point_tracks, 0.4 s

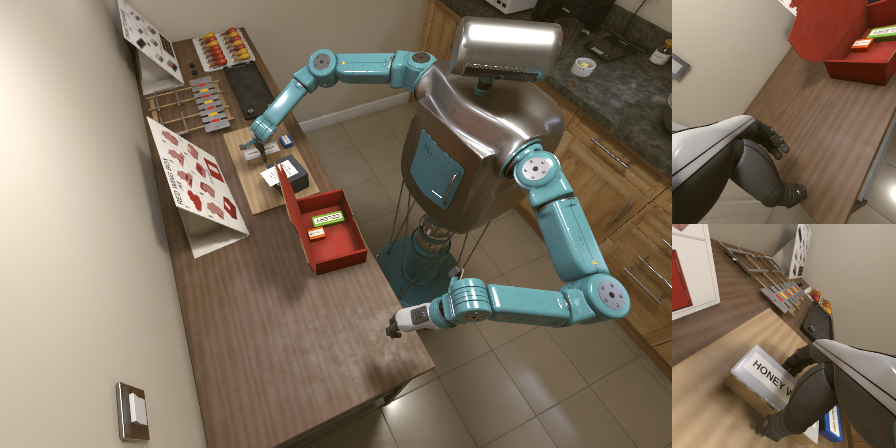R -294 -283 1379, 1 56 83, -38 -76 52, 72, tips 15 3 124, 21 90 125, 4 91 125. L 183 255 851, 15 55 82, 99 -13 -9, 50, tips 15 -15 124, 21 -80 125, 4 -79 125. Base. Camera 1897, -1 -56 -83
0: (254.6, 127.3, 1.280)
1: (264.0, 159.1, 1.355)
2: (257.6, 143.8, 1.403)
3: (0.015, 0.003, 0.124)
4: (0.021, 0.090, 0.125)
5: (0.004, 0.091, 0.125)
10: (411.9, 310.9, 0.752)
11: (424.6, 326.1, 0.848)
12: (395.8, 329.1, 0.854)
13: (0.015, -0.015, 0.124)
14: (0.021, -0.080, 0.125)
15: (0.004, -0.079, 0.125)
base: (0.000, 0.000, 0.000)

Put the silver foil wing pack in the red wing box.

0: (254.6, 127.2, 1.280)
1: (263.1, 156.8, 1.361)
2: (258.4, 145.8, 1.396)
3: (0.015, 0.016, 0.124)
4: (0.021, 0.077, 0.125)
5: (0.004, 0.077, 0.125)
10: (411.9, 310.9, 0.752)
11: (424.8, 326.1, 0.848)
12: (395.7, 329.1, 0.854)
13: (0.015, -0.014, 0.125)
14: (0.021, -0.080, 0.126)
